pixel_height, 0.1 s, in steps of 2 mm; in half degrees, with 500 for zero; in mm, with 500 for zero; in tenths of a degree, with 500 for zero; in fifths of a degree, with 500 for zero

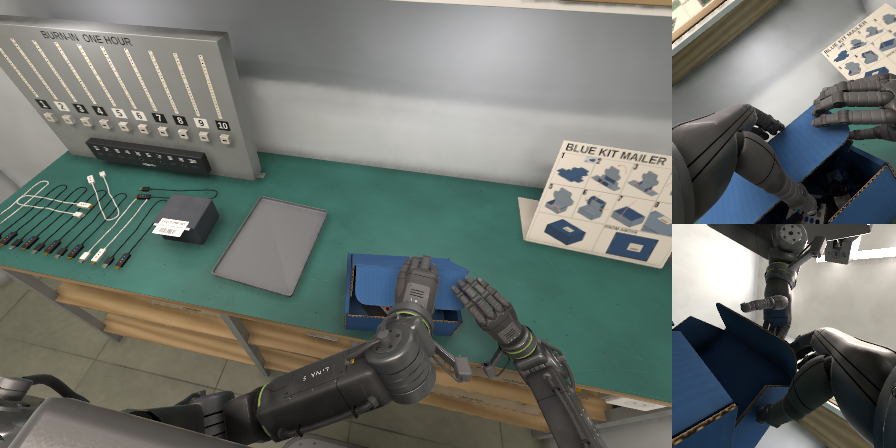R 238 527 272, -55 -4 84, -42 -85 -31, 66, tips 13 0 104, 18 78 105, 3 79 105, -11 78 103, -23 79 90. L 162 500 259, 27 87 42, -25 48 -84, 81, tips 12 11 103, 17 -86 105, 3 -90 105, -11 -90 102, -24 -88 86. Base. Head 12 50. Camera 1478, 0 77 64, 100 0 0

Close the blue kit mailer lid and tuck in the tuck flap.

R460291475500500500498t500500500i500497501m500500500r500500500l500501500 L423291486500500500499t500500500i501497499m500500500r500500500l500500500 B500500500
